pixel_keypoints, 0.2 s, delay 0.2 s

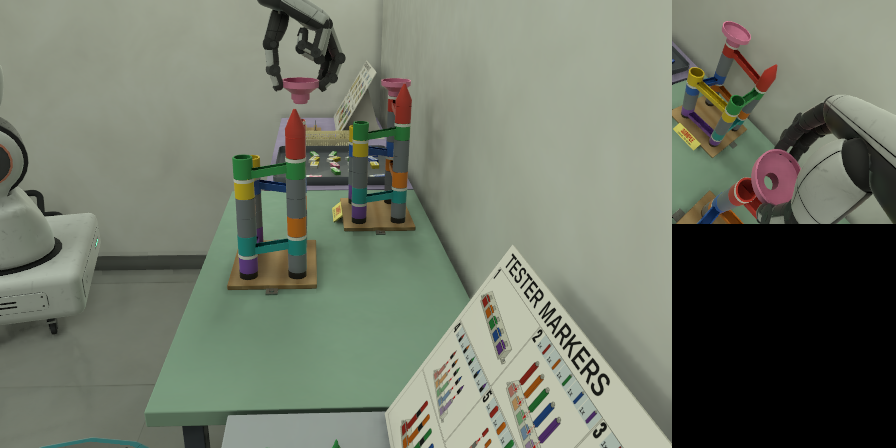R -70 -290 1136, -2 92 39, 96 -9 28, 67, tips 22 20 176, 34 109 178, 9 108 178, -14 61 79, -31 59 72. Base. Camera 556, 0 -92 -38

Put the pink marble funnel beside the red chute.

R460211519443303521477302517t501516498i499491499m500492498r500500500l501500500 B500500500
